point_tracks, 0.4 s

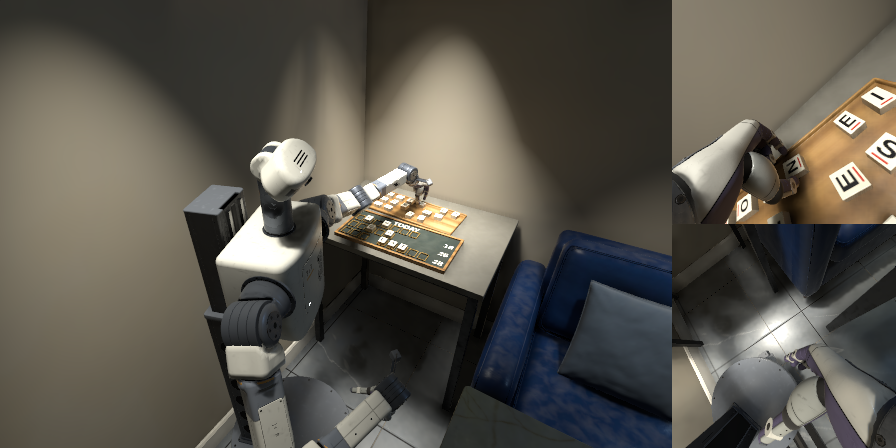R 96 523 1118, -64 30 71, 73 53 43, 96, tips 15 -12 123, 21 106 124, 4 106 125, -13 107 122, -28 104 102. L 409 -115 1764, 9 79 60, -68 49 -54, 21, tips 15 -22 124, 16 -72 125, 6 -43 74, -10 -40 66, -21 -39 59. Base. Camera 1672, -2 -84 -54
0: (396.7, 397.2, 1.033)
1: (353.2, 389.2, 1.093)
2: (379.7, 401.7, 1.143)
3: (0.015, -0.012, 0.123)
4: (0.021, 0.106, 0.124)
5: (0.004, 0.106, 0.125)
6: (-0.013, 0.107, 0.122)
7: (-0.028, 0.104, 0.102)
10: (421.7, 177.2, 1.692)
11: (418.0, 201.0, 1.753)
12: (422.8, 197.1, 1.775)
13: (0.015, -0.022, 0.124)
14: (0.016, -0.072, 0.125)
15: (0.006, -0.043, 0.074)
16: (-0.010, -0.040, 0.066)
17: (-0.021, -0.039, 0.059)
base: (0.000, 0.000, 0.000)

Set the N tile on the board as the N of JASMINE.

0: (396.7, 397.3, 1.032)
1: (353.2, 389.3, 1.092)
2: (379.7, 401.8, 1.143)
10: (421.9, 179.1, 1.695)
11: (418.3, 202.6, 1.757)
12: (422.9, 198.8, 1.778)
13: (0.015, -0.024, 0.124)
14: (0.015, -0.070, 0.125)
15: (0.006, -0.044, 0.074)
16: (-0.010, -0.040, 0.065)
